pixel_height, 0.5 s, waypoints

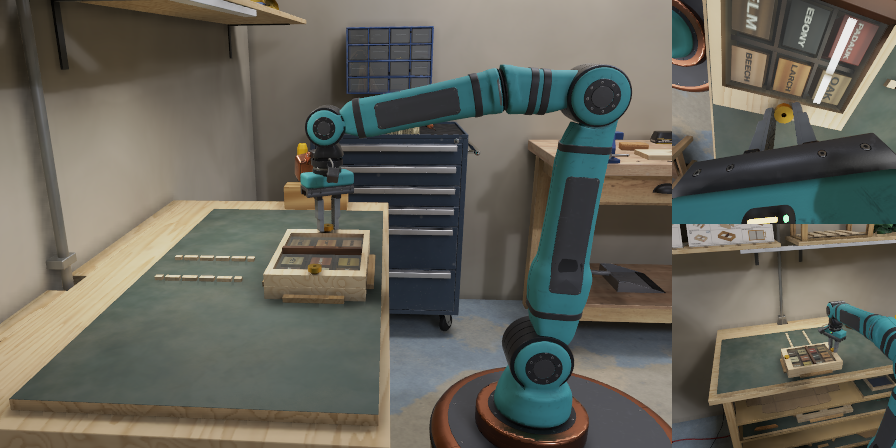R -23 382 1239, 0 100 0, -92 0 -38, 25. Base. Camera 466, 0 29 96, 100 1 0

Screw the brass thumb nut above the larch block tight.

R327224084500635500490 B500500500
